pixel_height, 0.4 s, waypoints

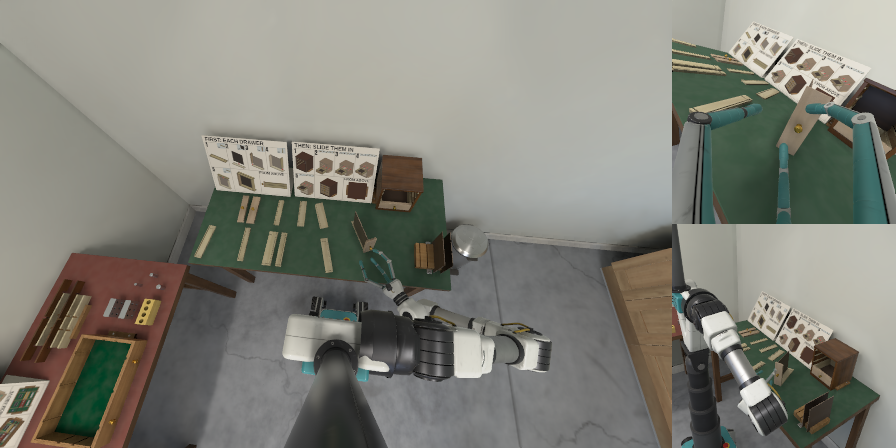R 145 1076 302, -52 18 84, 86 13 50, 76, tips 0 -45 200, 38 22 200, -38 22 199. Base. Camera 1180, 0 92 40, 100 1 0

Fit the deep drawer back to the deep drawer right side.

R352266103447464497501t500500500i500500500m499500500 B500500500
